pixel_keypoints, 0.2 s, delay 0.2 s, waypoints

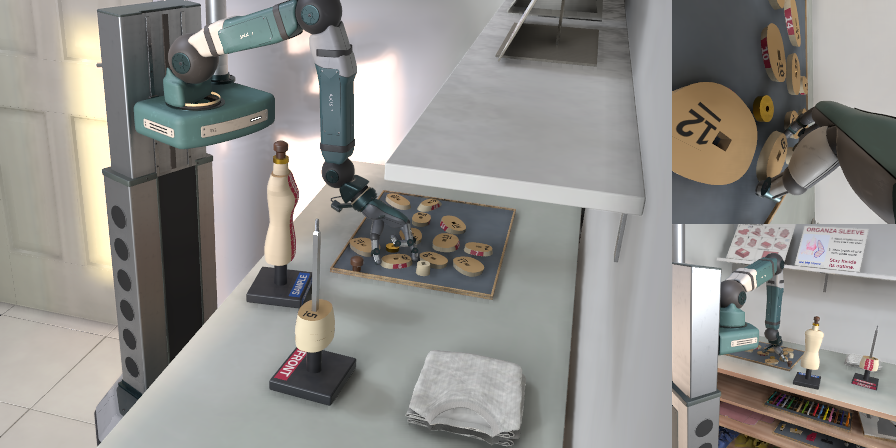R 138 76 1854, 13 98 -17, 96 -9 25, 49, tips 15 3 124, 15 90 126, 6 44 74. Base. Camera 861, 3 -91 -42

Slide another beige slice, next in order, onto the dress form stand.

R552472500549549501569546498t500506500i500495500m500500497 B501500500
